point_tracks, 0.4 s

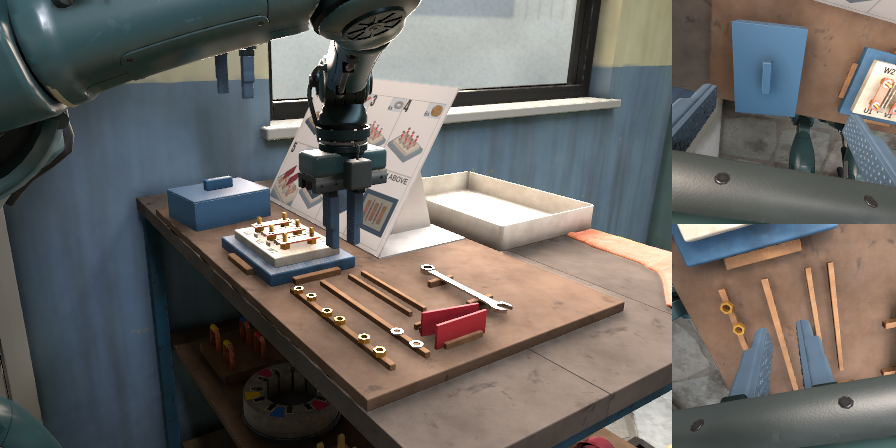R 10 17 781, 0 95 31, 85 -17 50, 23. L -191 -254 1071, 0 95 31, 53 26 -81, 110. Base. Camera 355, 0 -95 -31
0: (342.2, 149.1, 0.743)
1: (328.7, 238.3, 0.771)
2: (355.0, 232.9, 0.792)
10: (230.5, 20.7, 1.034)
11: (247.9, 90.8, 1.019)
12: (221.2, 85.9, 1.124)
base: (0.000, 0.000, 0.000)

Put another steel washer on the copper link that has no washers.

0: (380.5, 167.6, 0.663)
1: (363.1, 266.6, 0.689)
2: (391.4, 260.1, 0.711)
10: (230.4, 20.6, 1.034)
11: (247.8, 90.8, 1.019)
12: (221.1, 85.8, 1.124)
